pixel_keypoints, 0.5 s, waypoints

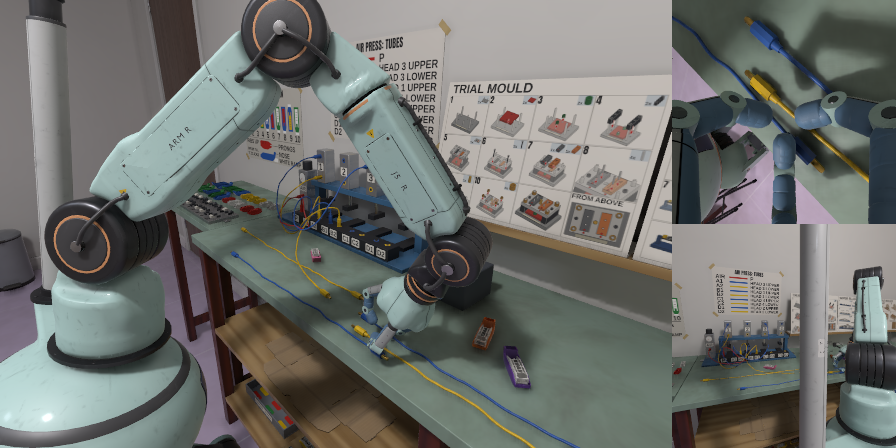R 74 193 679, -36 63 69, 52 75 -40, 20, tips 0 -18 133, 15 9 132, -15 9 132. Base. Camera 438, -2 -94 -34

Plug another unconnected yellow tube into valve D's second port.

R558610541522643536534671537t500501500i501500500m500500500
